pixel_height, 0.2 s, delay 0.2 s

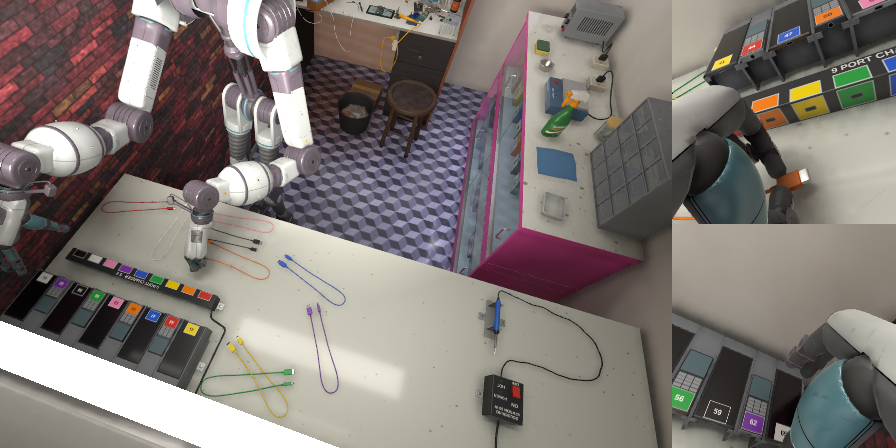R -768 858 399, 0 100 0, -47 0 -88, 119, tips 21 -14 152, 30 130 154, 6 130 155. L -415 1076 471, -10 100 0, -1 0 100, 2, tips 24 -42 133, 27 -73 135, 9 -56 79. Base. Camera 1102, 4 86 50, 100 -5 0

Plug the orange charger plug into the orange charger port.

R040247245500500500500 L202263026498420498498t501492496i501508496m500500500
